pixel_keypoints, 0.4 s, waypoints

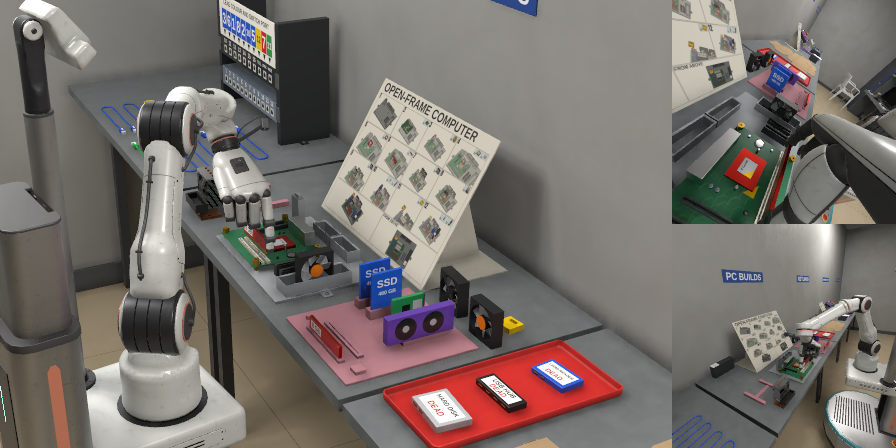R -180 19 2375, 6 89 45, 44 38 -81, 91, tips 20 -11 175, 23 137 179, 9 64 89, -14 61 79, -31 59 72. Base. Camera 1888, 0 -91 -42

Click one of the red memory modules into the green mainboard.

R415443501413502499429527504t501548502i502449499m500500500r500500500l501500501 B500500500
